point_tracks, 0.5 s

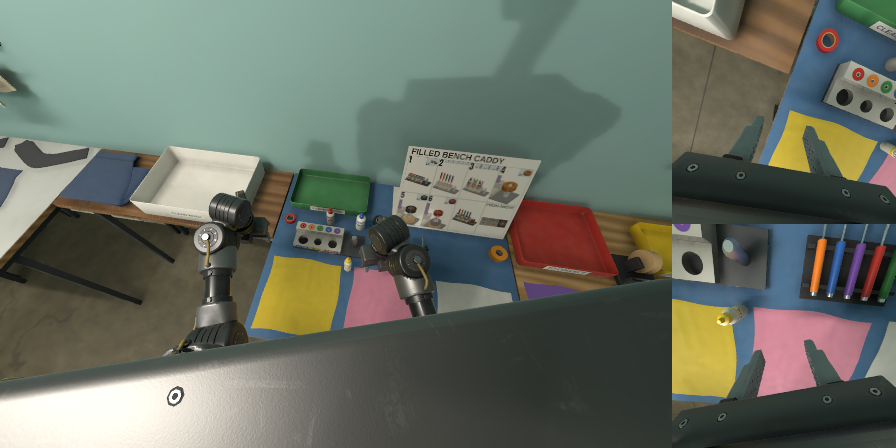R 124 130 762, 0 51 86, 99 -13 8, 53. L -248 45 791, 2 37 93, 100 2 -3, 52. Camera 845, 0 -51 -86
0: (381.7, 249.0, 0.659)
1: (363.9, 267.2, 0.760)
2: (386.9, 263.7, 0.765)
10: (243.3, 223.0, 0.679)
11: (268.3, 237.3, 0.789)
12: (245.9, 236.9, 0.792)

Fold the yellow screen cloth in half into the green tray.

0: (370.8, 264.0, 0.647)
1: (354.8, 282.6, 0.744)
2: (377.1, 275.0, 0.756)
10: (249.5, 245.3, 0.682)
11: (273.5, 257.7, 0.790)
12: (252.9, 251.1, 0.800)
